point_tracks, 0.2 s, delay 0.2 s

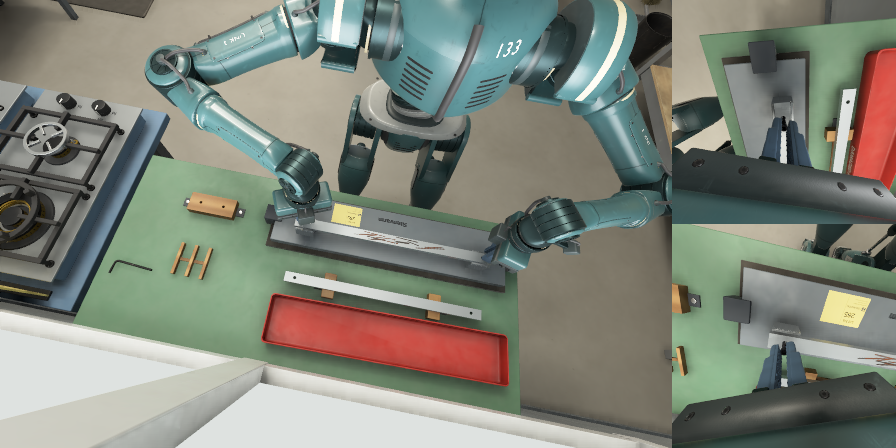R -72 -13 705, -6 35 93, 97 -20 13, 9. L 350 70 697, -7 36 93, -47 81 -35, 9. Base. Camera 770, 6 -35 -93
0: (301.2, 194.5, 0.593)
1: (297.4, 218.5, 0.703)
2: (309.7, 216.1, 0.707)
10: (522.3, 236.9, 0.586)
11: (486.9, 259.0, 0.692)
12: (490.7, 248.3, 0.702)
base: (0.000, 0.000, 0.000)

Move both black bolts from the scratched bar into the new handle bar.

0: (297.0, 208.4, 0.576)
1: (295.9, 228.2, 0.689)
2: (304.3, 230.9, 0.688)
10: (523.9, 252.0, 0.572)
11: (485.4, 267.8, 0.682)
12: (493.5, 265.6, 0.685)
